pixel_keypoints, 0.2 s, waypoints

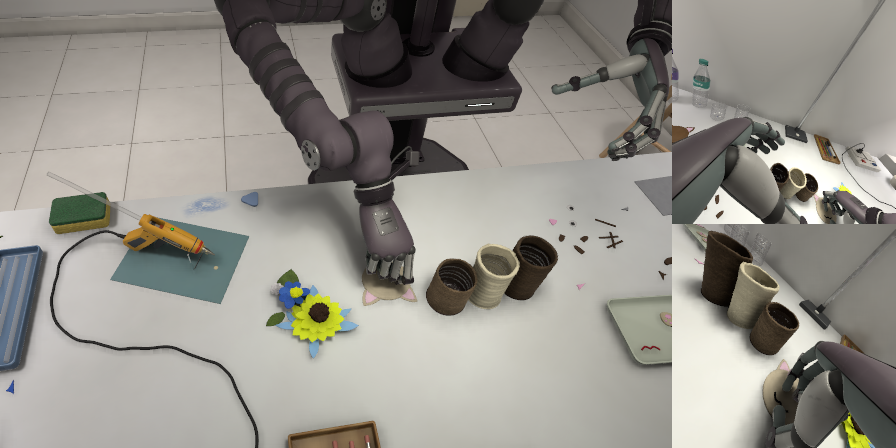R 93 80 869, -4 64 77, 42 71 -57, 9, tips 16 24 122, 16 61 123, 7 35 79, -9 32 70, -22 32 62. L 383 -165 739, -82 54 16, -41 -76 50, 114, tips 15 24 137, 21 -109 141, 4 -109 141, -13 -110 136, -28 -111 118. Camera 722, 5 -64 -77

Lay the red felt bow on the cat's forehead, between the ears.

R557471497544527499552549493t499498500i500502500m500500500r500500499l500500500 L820268500720297500778382500
